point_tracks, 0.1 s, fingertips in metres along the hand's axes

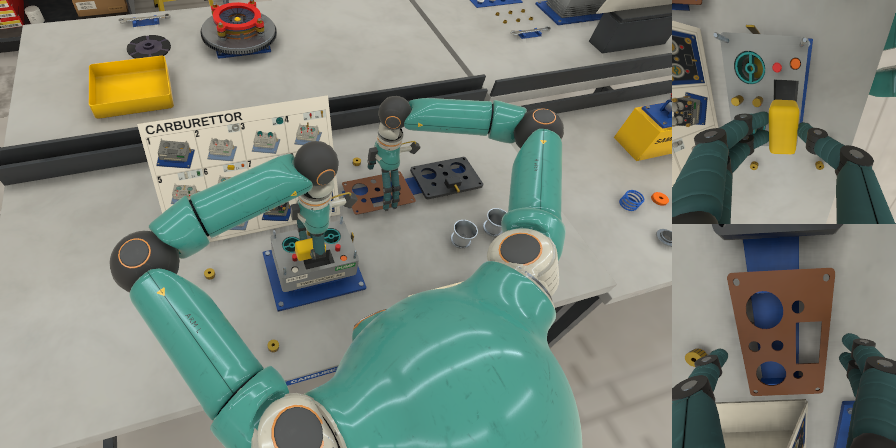R 116 -104 1193, -6 60 80, 30 77 -56, 126, tips 0 -72 145, 12 71 146, -12 71 147. L -49 40 927, -7 59 80, 30 78 -55, 28, tips 0 22 146, 12 -23 147, -12 -23 147. Base. Camera 932, 6 -60 -80
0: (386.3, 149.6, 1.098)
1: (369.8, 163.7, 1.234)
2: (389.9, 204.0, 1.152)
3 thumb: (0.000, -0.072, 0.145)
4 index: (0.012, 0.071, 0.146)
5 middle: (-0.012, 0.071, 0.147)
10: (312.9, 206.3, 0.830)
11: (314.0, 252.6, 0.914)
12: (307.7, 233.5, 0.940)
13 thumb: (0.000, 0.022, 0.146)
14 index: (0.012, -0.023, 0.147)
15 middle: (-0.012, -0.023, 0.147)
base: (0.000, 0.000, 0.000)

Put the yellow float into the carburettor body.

0: (386.2, 149.6, 1.098)
1: (369.7, 163.7, 1.234)
2: (389.8, 204.0, 1.152)
3 thumb: (0.000, -0.072, 0.146)
10: (319.5, 211.8, 0.847)
11: (319.7, 253.5, 0.935)
12: (315.4, 240.4, 0.954)
13 thumb: (0.000, 0.016, 0.144)
14 index: (0.012, -0.017, 0.146)
15 middle: (-0.012, -0.017, 0.146)
